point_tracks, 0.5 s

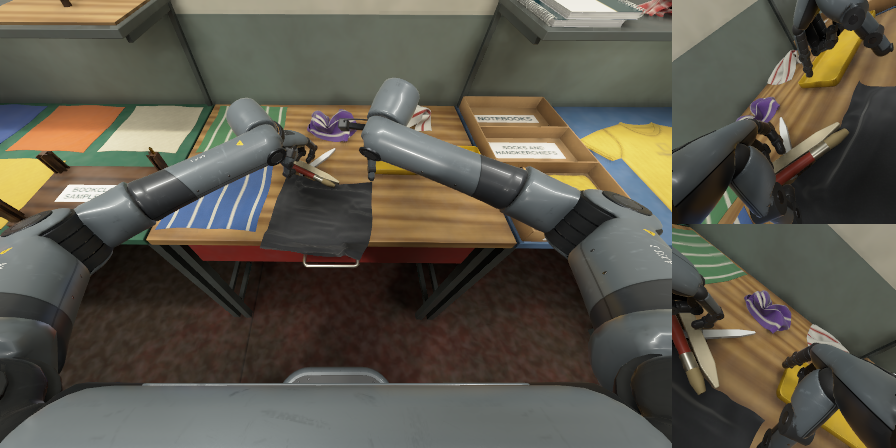R 92 -165 667, -1 64 77, 7 -76 64, 71, tips 17 -13 122, 29 105 124, 6 44 75, -13 40 67. L -101 -157 710, 1 57 82, -51 71 -49, 26, tips 17 -17 107, 27 -76 109, 6 -44 75, -13 -40 67. Base. Head 0 55. Camera 1305, 0 -57 -82
0: (376.1, 115.8, 0.575)
1: (370.4, 171.0, 0.638)
2: (369.9, 149.9, 0.697)
3: (0.017, -0.013, 0.122)
4: (0.029, 0.105, 0.124)
5: (0.006, 0.044, 0.075)
6: (-0.013, 0.040, 0.067)
10: (292.6, 129.1, 0.611)
11: (293.8, 171.8, 0.699)
12: (303.5, 161.8, 0.721)
13: (0.017, -0.017, 0.107)
14: (0.027, -0.076, 0.109)
15: (0.006, -0.044, 0.075)
16: (-0.013, -0.040, 0.067)
base: (0.000, 0.000, 0.000)
head: (-0.001, 0.959)

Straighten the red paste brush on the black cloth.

0: (376.1, 115.8, 0.575)
1: (370.4, 171.0, 0.638)
2: (369.9, 149.9, 0.696)
3: (0.017, -0.013, 0.121)
5: (0.006, 0.043, 0.075)
6: (-0.013, 0.040, 0.068)
10: (292.8, 132.5, 0.619)
11: (293.9, 174.3, 0.707)
12: (303.6, 164.2, 0.729)
14: (0.026, -0.076, 0.110)
